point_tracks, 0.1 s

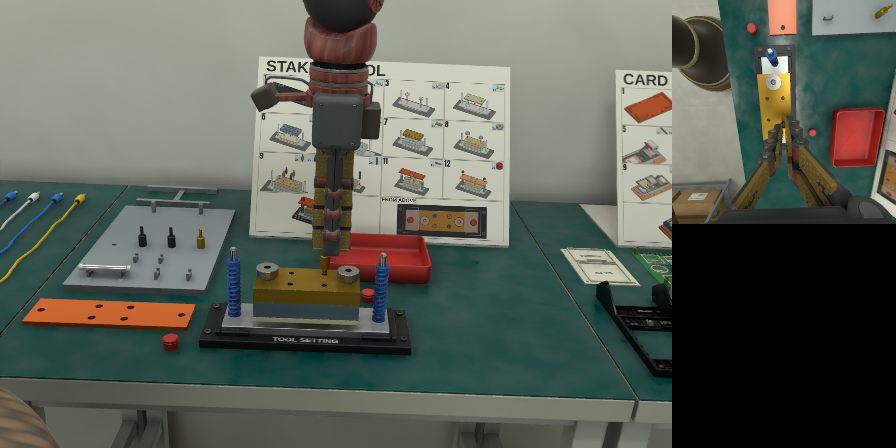R -5 17 792, -4 92 39, 0 -39 92, 3. Camera 1246, 4 -92 -39
0: (334.9, 139.7, 0.744)
1: (330.3, 241.7, 0.781)
2: (330.5, 233.6, 0.802)

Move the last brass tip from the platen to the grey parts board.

0: (335.0, 118.3, 0.735)
1: (330.9, 221.9, 0.773)
2: (331.2, 215.3, 0.792)
